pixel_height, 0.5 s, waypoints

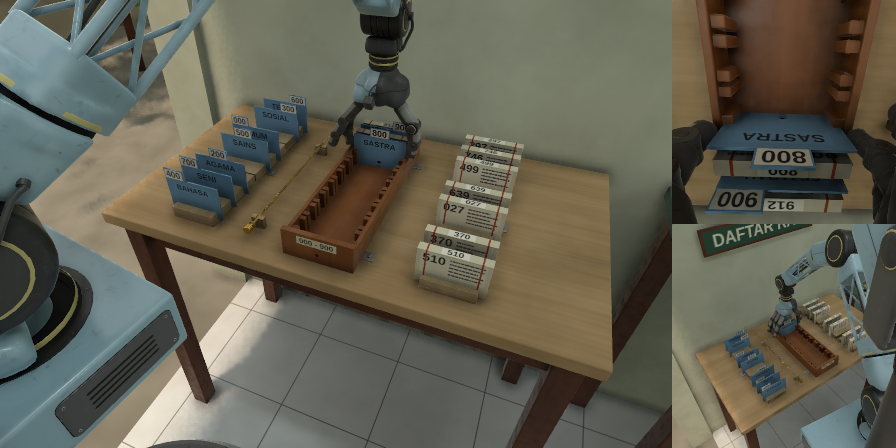R 88 538 926, 0 100 0, -91 -1 41, 124, tips 0 -76 176, 30 101 173, 0 72 178, -30 101 173. Base. Camera 613, -1 64 77, 100 2 0

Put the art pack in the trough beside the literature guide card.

R378139080500499501516t500493500i500517488m500509500r500517488 B500500500
